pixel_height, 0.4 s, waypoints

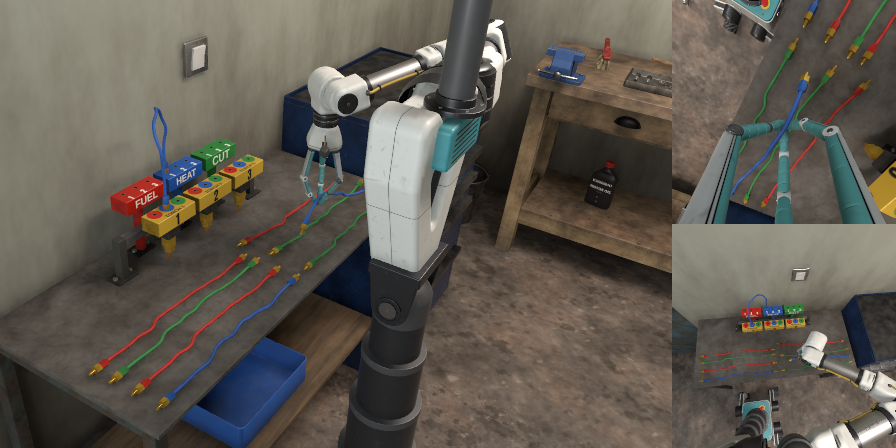R 26 813 1410, 0 100 0, -87 0 49, 0, tips 0 -3 201, 3 4 201, -5 3 201. Base. Camera 929, 4 53 85, 100 -8 0

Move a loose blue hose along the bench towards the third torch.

R315212084500500500517t500515494i481487491m518490492 B500500500
